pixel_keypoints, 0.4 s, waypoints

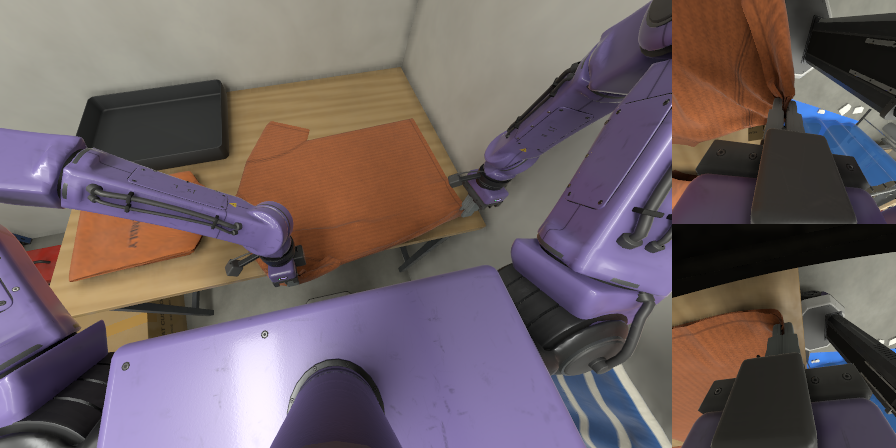R 374 -37 643, 3 54 84, 23 81 -54, 3. L -107 133 545, 6 61 79, 22 77 -60, 8. Base. Head -12 66. Camera 1425, 0 -41 -91

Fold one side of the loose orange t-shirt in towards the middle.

R645413512625464492628468497 L435498475450555467449544463 B500500500 E500500
